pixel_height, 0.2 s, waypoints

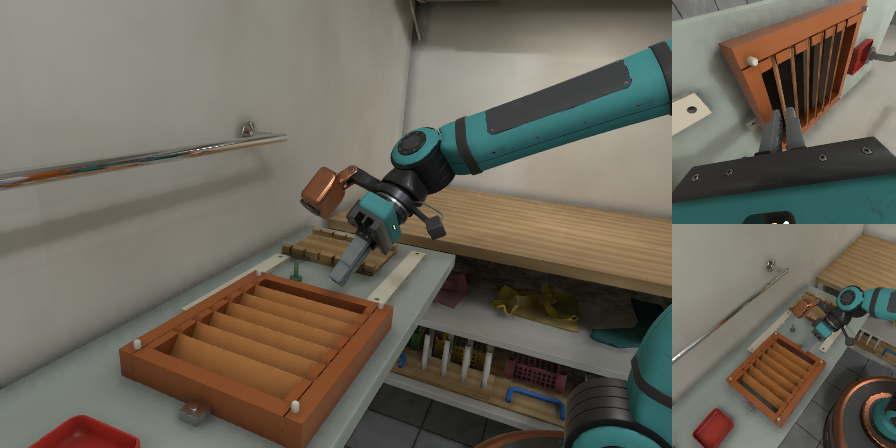R 22 274 612, -55 73 -40, -28 -62 -74, 7. Camera 345, 2 30 95, 100 -6 0

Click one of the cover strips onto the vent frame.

R334269077508480509501
